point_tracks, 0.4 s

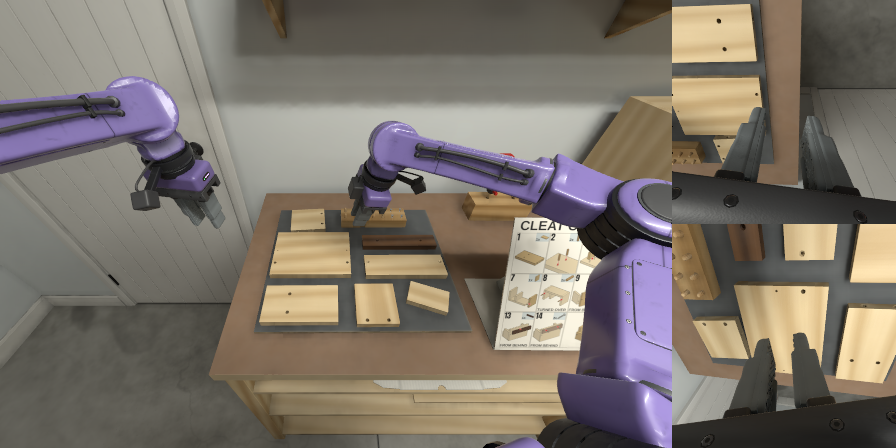R 53 -18 629, -22 57 79, 12 82 -56, 19. L -249 -12 517, 6 65 76, -98 -12 18, 34. Base. Head -15 43. Camera 616, 0 -73 -68
0: (374.7, 180.1, 0.534)
1: (356.3, 209.0, 0.640)
2: (359.1, 222.3, 0.618)
10: (175.0, 166.7, 0.427)
11: (194.4, 215.4, 0.522)
12: (219.2, 218.6, 0.512)
base: (0.000, 0.000, 0.000)
head: (-0.270, 0.750)

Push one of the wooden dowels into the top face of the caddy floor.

0: (365.4, 176.4, 0.627)
1: (345.0, 196.7, 0.734)
2: (356.1, 205.4, 0.731)
10: (201.0, 189.9, 0.464)
11: (221.0, 226.4, 0.568)
12: (239.8, 234.7, 0.548)
